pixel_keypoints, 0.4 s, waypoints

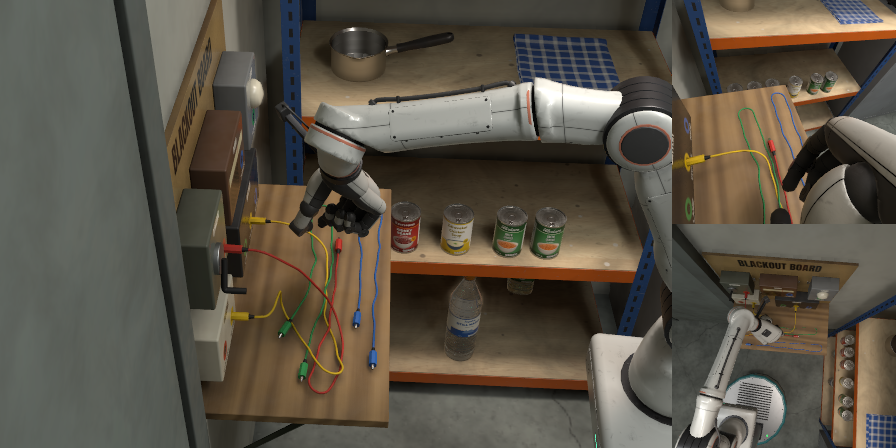R -40 10 1525, -45 70 55, 63 -19 75, 11, tips 24 44 155, 25 90 157, 9 61 105, -14 57 94, -30 56 85. Base. Camera 1160, 1 -76 -65

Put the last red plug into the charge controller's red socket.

R524482555501535577513531568t500501500i500500500m500500500r500500500l500500500 B500500500
